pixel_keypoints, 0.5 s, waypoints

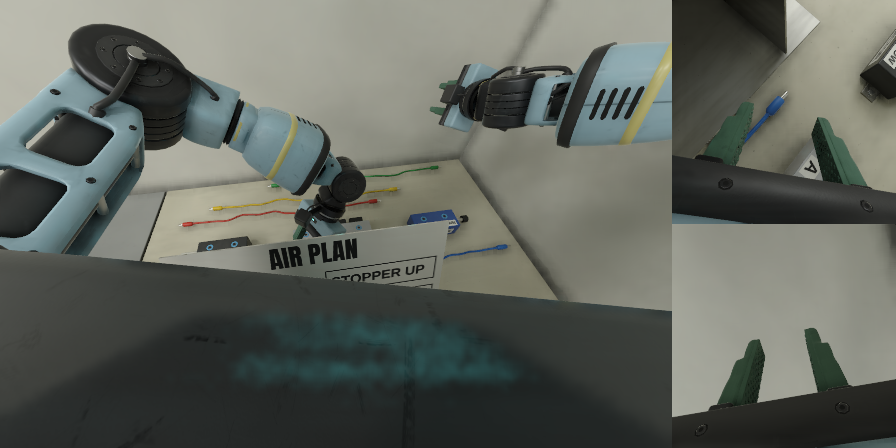R 250 -300 535, -14 -50 85, -26 85 46, 39. L -80 71 534, -46 76 46, -62 -65 45, 56. Base. Head 6 55. Camera 574, 0 -57 -82

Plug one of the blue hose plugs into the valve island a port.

R636314500609291501597332500 L488487509457529505474563503 B500500500
